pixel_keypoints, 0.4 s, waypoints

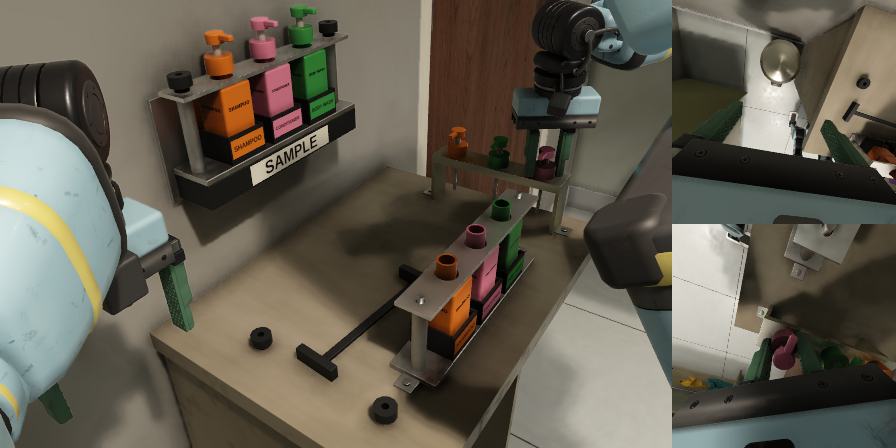R 322 -87 860, 5 84 54, -100 0 9, 33. L -176 110 462, 6 84 54, 61 -46 65, 110. Base. Camera 1309, -6 -84 -54

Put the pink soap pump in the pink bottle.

R725229446727352452695354449 B500500500
